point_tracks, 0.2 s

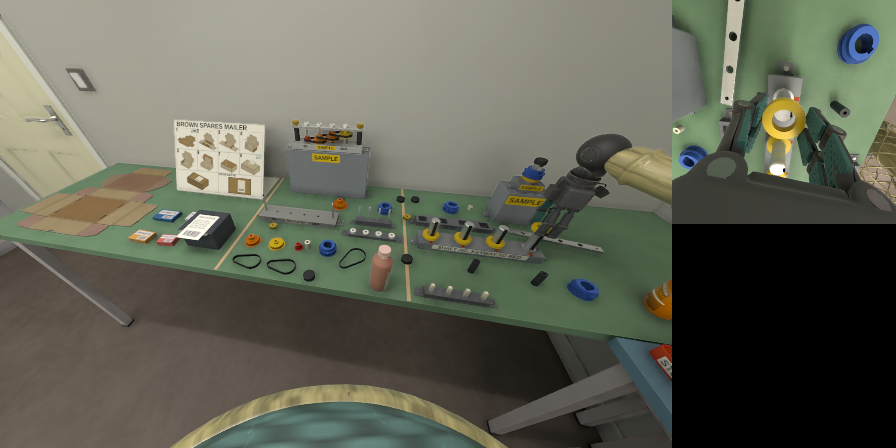R 642 5 688, 1 76 65, -38 60 -70, 51. Base. Camera 1455, -1 -76 -65
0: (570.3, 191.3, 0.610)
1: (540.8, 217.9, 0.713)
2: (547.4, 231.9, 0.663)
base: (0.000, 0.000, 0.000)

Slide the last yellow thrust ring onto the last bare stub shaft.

0: (568.8, 193.3, 0.614)
1: (539.9, 219.9, 0.715)
2: (545.8, 232.9, 0.669)
